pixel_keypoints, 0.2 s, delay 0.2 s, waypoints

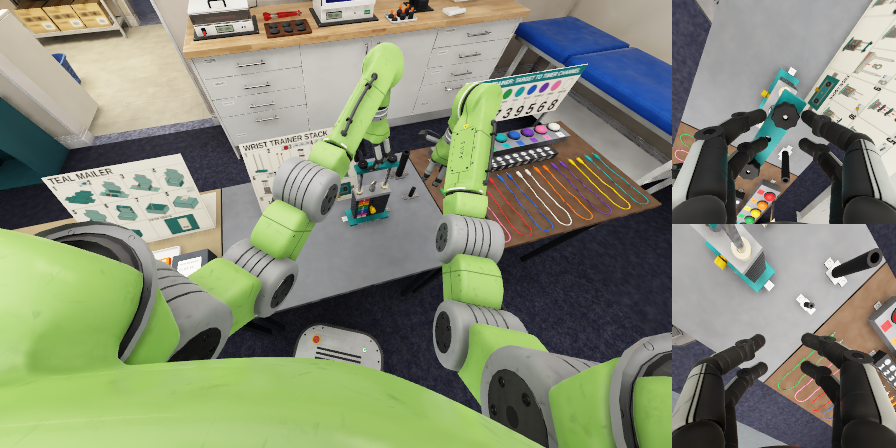R 314 -163 722, 2 40 92, 50 -80 34, 40, tips 19 -28 147, 18 28 147, -18 28 147, -18 -28 146. L 96 -197 685, 0 51 86, -71 -60 36, 38, tips 19 27 147, 18 -28 147, -18 -27 146, -18 26 146. Base. Camera 808, 0 -50 -87

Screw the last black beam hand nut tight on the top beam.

R612384499592432502598415497t500499499i500500500m500501500r500500500 L531349505515402487537400521t500501500i500499500m500501500r500499499 B500500501
